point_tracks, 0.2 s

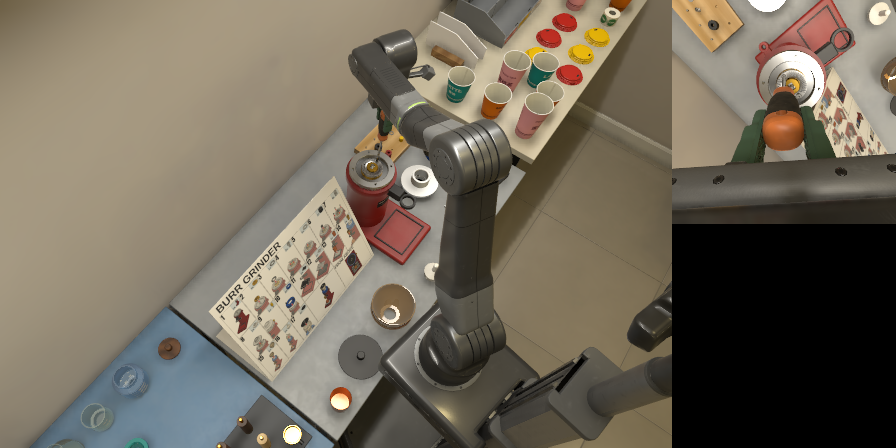R 118 -251 1298, -2 47 88, 34 83 -44, 31. Base. Camera 1450, 3 -47 -88
0: (389.0, 85.7, 1.192)
1: (379.4, 112.3, 1.309)
2: (387.4, 128.0, 1.287)
base: (0.000, 0.000, 0.000)

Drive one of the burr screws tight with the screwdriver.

0: (389.1, 86.2, 1.192)
1: (383.8, 117.4, 1.303)
2: (382.8, 123.8, 1.293)
